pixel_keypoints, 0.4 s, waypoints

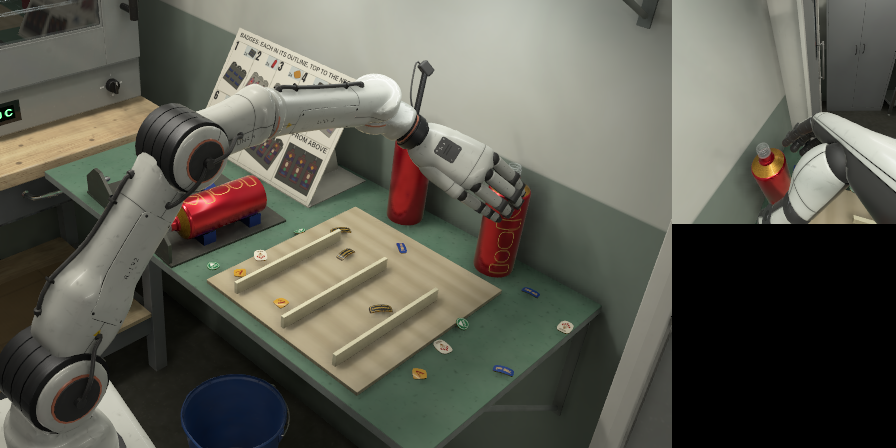R 286 -84 1508, 43 33 84, 73 42 -54, 116, tips 21 -2 177, 30 135 178, 5 135 178, -18 136 173, -38 133 153. Base. Camera 949, 7 -83 -55

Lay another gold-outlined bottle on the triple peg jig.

R640409502630427501687467503t500500500i500499500m500500500r500500500l499504498 B500500500
